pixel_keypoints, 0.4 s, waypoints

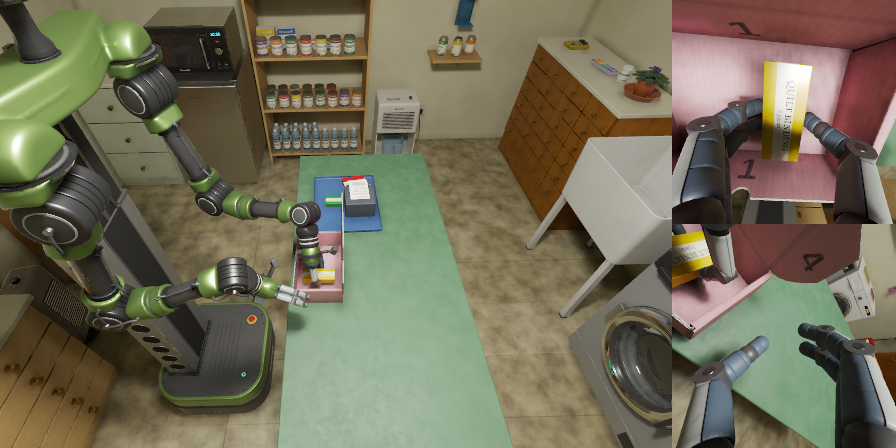R -104 220 1006, 83 38 42, 49 -11 -87, 32, tips 0 -25 145, 12 24 147, -12 24 146. L -61 170 1173, 15 66 73, 0 74 -67, 39, tips 0 28 145, 12 -29 147, -12 -29 147. Base. Camera 1870, -1 -67 -74

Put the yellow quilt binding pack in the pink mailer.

R426592500460610496466612504t500500500i500499500m500500500 L475549517482588520482572511t500488497i500510498m500511498 B500500500
